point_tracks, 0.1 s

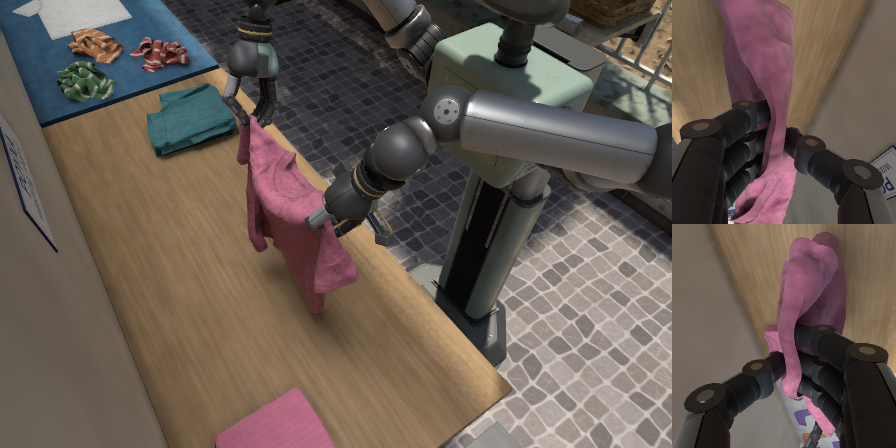R -169 -202 904, -16 87 46, 87 -11 49, 0, tips 0 -5 142, 23 11 147, 0 11 146, -23 11 147. L -26 3 815, -49 43 76, -74 26 -62, 0, tips 0 6 142, 23 -11 147, 0 -11 145, -23 -11 146. Base. Camera 1898, -1 -64 -77
0: (252.3, 53.9, 0.849)
1: (242.7, 118.5, 0.899)
2: (252.6, 118.5, 0.909)
3: (0.000, -0.005, 0.142)
4: (0.023, 0.011, 0.147)
5: (0.000, 0.011, 0.146)
6: (-0.023, 0.011, 0.147)
10: (356.3, 191.3, 0.724)
11: (315.9, 226.1, 0.809)
12: (324.5, 223.1, 0.821)
13: (0.000, 0.006, 0.142)
14: (0.023, -0.011, 0.147)
15: (0.000, -0.011, 0.145)
16: (-0.023, -0.011, 0.146)
base: (0.000, 0.000, 0.000)

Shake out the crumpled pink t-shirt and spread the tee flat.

0: (250.9, 54.0, 0.853)
1: (242.2, 118.4, 0.904)
2: (251.9, 118.2, 0.914)
3: (0.000, 0.004, 0.137)
5: (0.000, -0.004, 0.139)
6: (-0.023, 0.011, 0.146)
10: (354.1, 178.8, 0.715)
11: (315.5, 219.2, 0.798)
12: (324.4, 216.4, 0.810)
13: (0.000, -0.004, 0.137)
15: (0.000, 0.003, 0.139)
16: (-0.023, -0.012, 0.147)
